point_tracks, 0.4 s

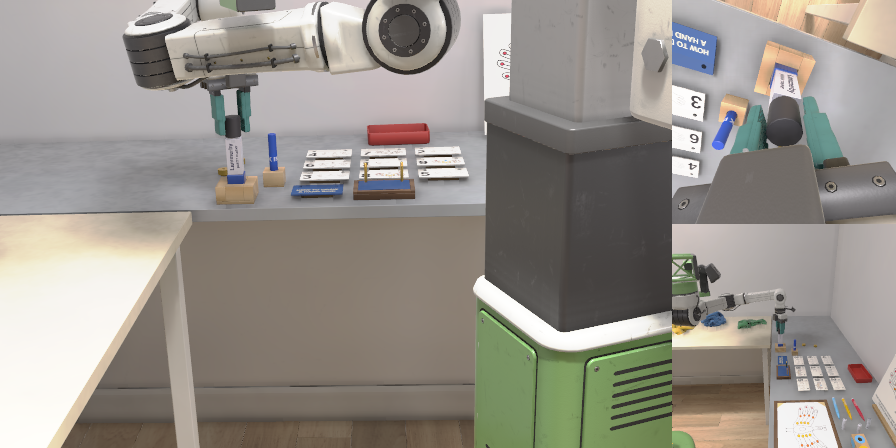R -190 -179 1681, 4 95 32, -89 17 -41, 37. Base. Camera 509, -4 -94 -33
0: (226.5, 59.6, 1.642)
1: (245.9, 123.3, 1.693)
2: (216.6, 127.3, 1.669)
base: (0.000, 0.000, 0.000)

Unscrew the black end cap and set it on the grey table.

0: (226.3, 59.8, 1.642)
1: (236.4, 124.7, 1.685)
2: (226.0, 126.1, 1.677)
